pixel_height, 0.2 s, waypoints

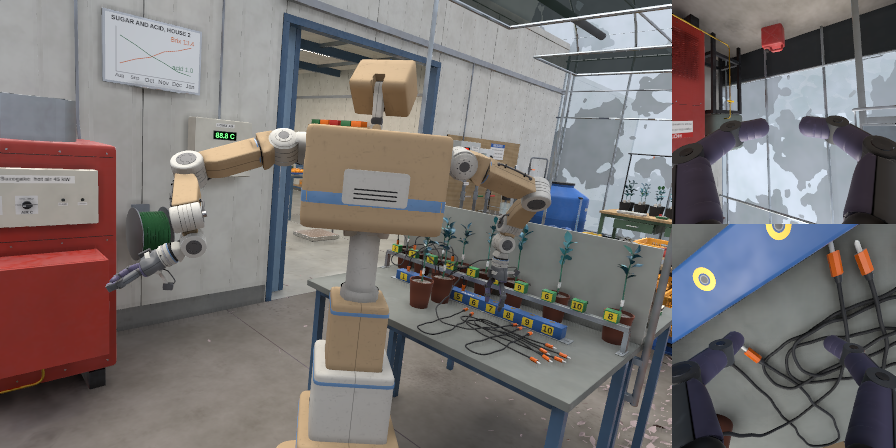R 656 553 1601, -1 100 -1, 15 -1 -99, 75, tips 0 -46 146, 0 46 147. L -546 413 1074, -83 51 -22, 25 0 -97, 25, tips 0 21 130, 0 -20 131. Base. Camera 625, 2 18 98, 100 -9 0

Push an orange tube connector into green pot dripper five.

R498307059507471479499t500499500i500500500 L107284212500500500499t500500500i500499500 B500500500
